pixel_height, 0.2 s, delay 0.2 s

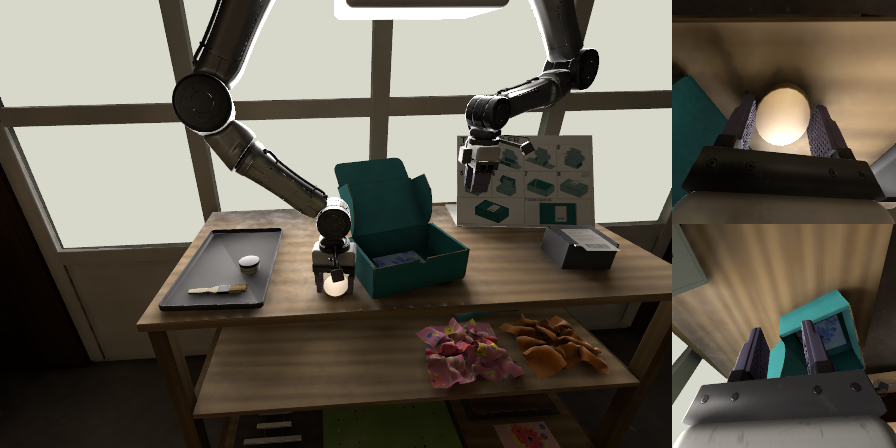R 349 275 804, 0 100 0, -2 0 -100, 40. L -10 466 648, 0 100 0, -99 0 12, 61. Base. Camera 480, -1 43 90, 100 2 0

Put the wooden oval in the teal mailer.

R475183204 L334283018500500500477 B500500500
